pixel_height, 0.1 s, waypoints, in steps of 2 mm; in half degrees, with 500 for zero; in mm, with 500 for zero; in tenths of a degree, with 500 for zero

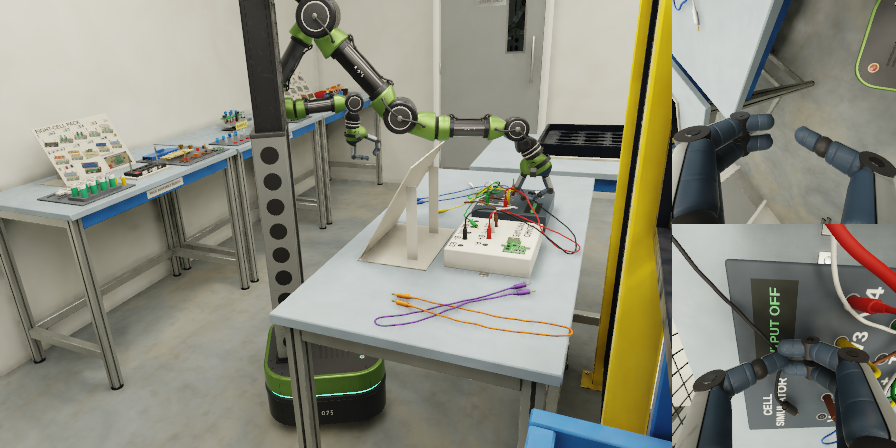R 569 575 1568, -5 100 2, -94 -5 33, 0, tips 0 -5 128, 12 3 130, -12 4 130. L 110 539 2113, 54 84 1, -84 54 -3, 20, tips 0 19 130, 12 -18 131, -12 -18 131. Base. Camera 1505, -3 36 93, 100 7 0

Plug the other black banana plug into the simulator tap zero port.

R531203461500500500500t500516487i500487492m500487492 L371156483500499499499t500501500i500500500m500500500 B500500500
